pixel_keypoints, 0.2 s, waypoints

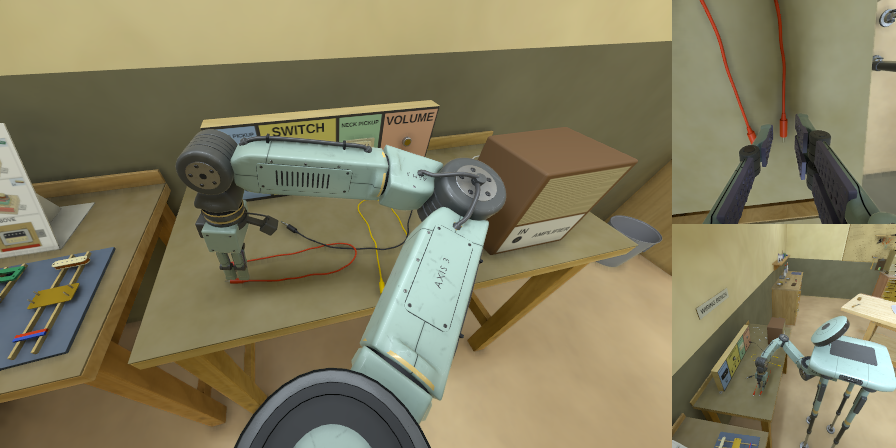R -203 87 508, -12 71 70, 4 70 -71, 25. Base. Head -2 45. Camera 485, 0 -71 -70

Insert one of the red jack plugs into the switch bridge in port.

R394515541406558533401584535 E500500
